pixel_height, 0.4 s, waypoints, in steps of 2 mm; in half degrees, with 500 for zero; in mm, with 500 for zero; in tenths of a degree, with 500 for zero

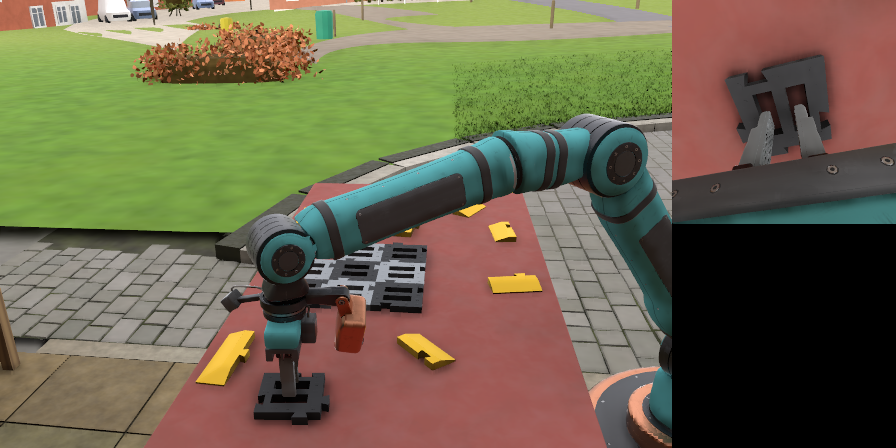R -92 575 805, 0 100 0, 5 0 100, 25. Base. Camera 1407, -1 37 93, 100 4 0

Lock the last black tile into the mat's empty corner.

R290390408500500500500 B500500500
